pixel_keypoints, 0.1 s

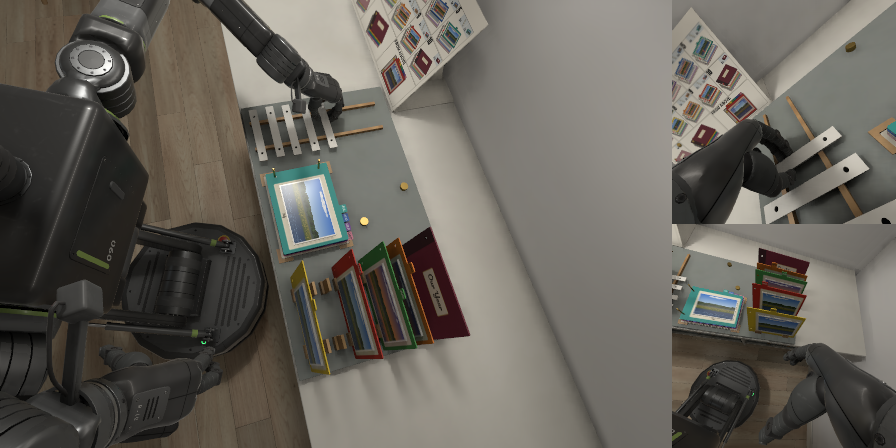R -222 168 439, -49 3 87, 85 25 46, 96, tips 15 -12 123, 23 106 124, 6 106 125, -10 40 66, -22 39 60. L -30 -282 899, -9 32 94, -96 22 -17, 17, tips 15 -30 124, 24 -63 125, 6 -62 126, -10 -41 66, -22 -40 59. Base. Camera 1592, 9 -32 -94

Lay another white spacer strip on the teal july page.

R331752500t500500500m500500500r500500501l501500500 L491290500484339501492337498t501490497i499502499m500503499r500500498l501500498 B500500500
